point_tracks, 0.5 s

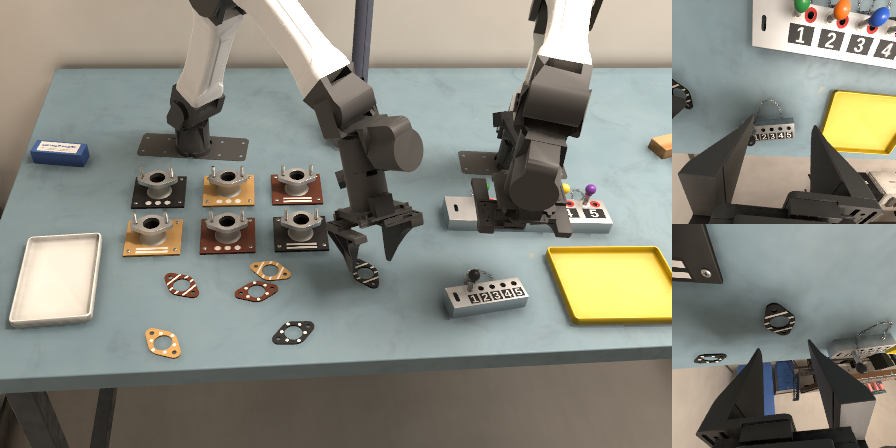R 50 54 1045, 19 95 24, 91 -27 33, 60. L 254 -12 1028, -4 70 72, 100 5 0, 75. Camera 793, 6 -73 -68
0: (353.4, 182.2, 1.016)
1: (344.5, 266.0, 1.032)
2: (391.4, 251.0, 1.058)
10: (524.1, 153.1, 0.942)
11: (536.8, 216.6, 1.028)
12: (473.3, 213.2, 1.028)

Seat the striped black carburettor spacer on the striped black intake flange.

0: (353.6, 180.9, 1.014)
1: (345.6, 265.3, 1.029)
2: (392.9, 250.0, 1.054)
